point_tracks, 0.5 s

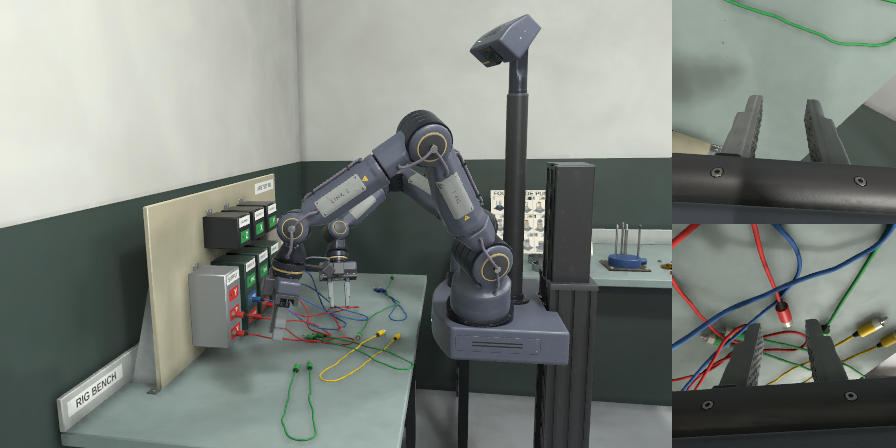R 11 233 1657, 5 94 -32, 100 -3 7, 34. L -125 223 1174, -19 98 11, 23 16 -96, 34. Base. Camera 574, -2 -99 -16
0: (336.4, 262.8, 1.695)
1: (329.5, 302.7, 1.655)
2: (347.8, 301.9, 1.659)
10: (285.4, 274.5, 1.161)
11: (276.8, 334.6, 1.148)
12: (273.5, 325.7, 1.200)
base: (0.000, 0.000, 0.000)

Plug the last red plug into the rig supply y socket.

0: (331.3, 266.0, 1.677)
1: (328.8, 306.5, 1.630)
2: (346.6, 304.5, 1.644)
10: (285.4, 274.7, 1.160)
11: (276.8, 334.7, 1.148)
12: (273.4, 325.9, 1.200)
